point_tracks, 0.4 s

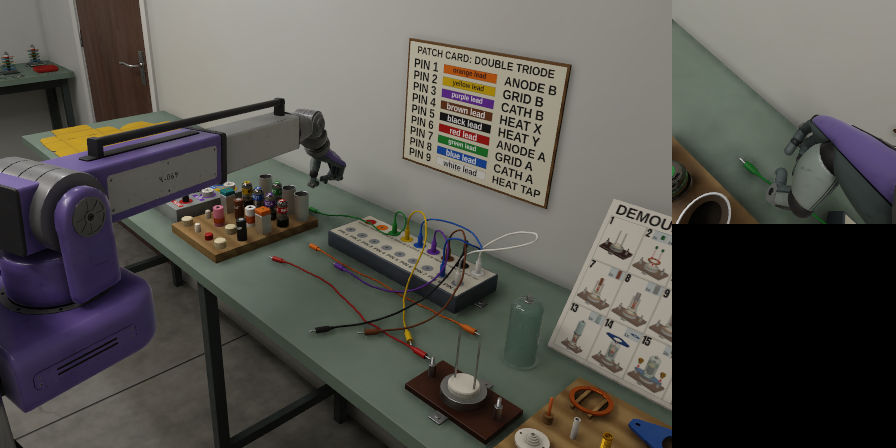R -40 -102 1652, -15 88 45, 63 -26 73, 7, tips 18 29 104, 18 67 105, 6 36 86, -9 32 78, -18 32 70. Base. Camera 708, 1 -90 -43
0: (326.6, 144.0, 1.598)
1: (317.0, 186.6, 1.642)
2: (323.4, 184.5, 1.662)
3: (0.018, 0.029, 0.104)
4: (0.018, 0.067, 0.105)
5: (0.006, 0.036, 0.086)
6: (-0.009, 0.032, 0.078)
7: (-0.018, 0.032, 0.070)
base: (0.000, 0.000, 0.000)

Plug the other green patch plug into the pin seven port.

0: (321.0, 166.5, 1.653)
1: (310.5, 207.7, 1.690)
2: (316.6, 205.8, 1.711)
3: (0.017, 0.029, 0.104)
4: (0.018, 0.066, 0.105)
5: (0.006, 0.036, 0.087)
6: (-0.009, 0.032, 0.077)
